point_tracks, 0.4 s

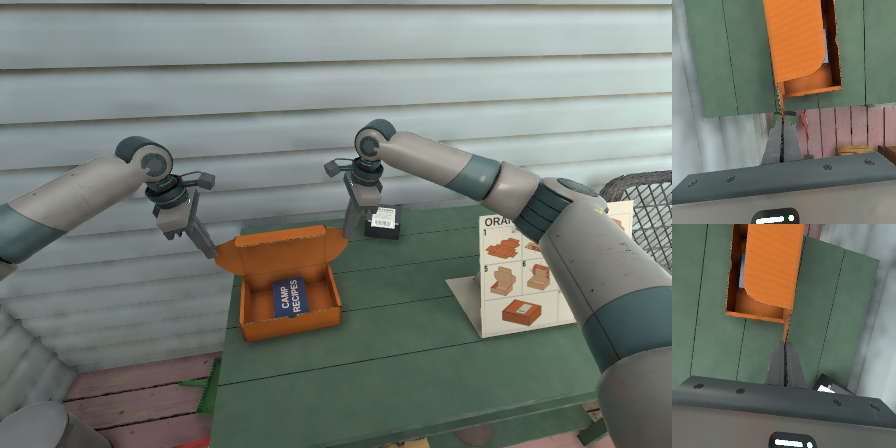R 29 22 747, -20 74 65, -21 -68 70, 2. L -299 66 690, 15 70 70, 22 67 -71, 2. Base. Camera 653, 0 -80 -60
0: (357.8, 194.3, 0.670)
1: (347.3, 234.3, 0.740)
2: (345.3, 228.4, 0.755)
10: (184.2, 214.6, 0.606)
11: (209.7, 254.0, 0.682)
12: (210.5, 247.2, 0.698)
base: (0.000, 0.000, 0.000)

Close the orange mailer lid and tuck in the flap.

0: (358.4, 204.9, 0.653)
1: (345.9, 242.5, 0.729)
2: (347.0, 236.9, 0.743)
10: (187.0, 226.4, 0.591)
11: (213.9, 262.1, 0.674)
12: (211.3, 256.6, 0.686)
